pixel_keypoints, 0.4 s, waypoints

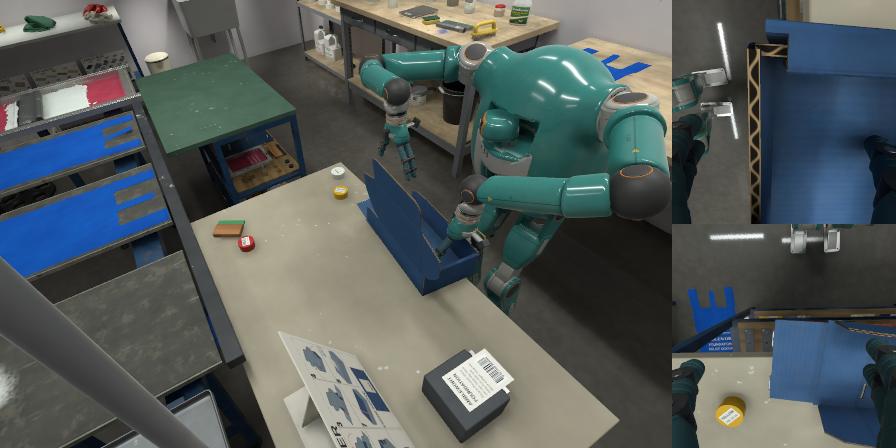R 187 -192 1168, 9 70 71, 52 57 -63, 126, tips 0 -75 145, 12 74 146, -12 74 146. L 331 87 1031, 2 71 70, -92 29 -27, 126, tips 0 76 145, 12 -75 147, -12 -75 146. Base. Camera 817, -9 -72 -69

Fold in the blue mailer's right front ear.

R566357498545399484585414515i500499500m500500500 L623510510597566518638537505t500481506i500500500m500500500 B500500500
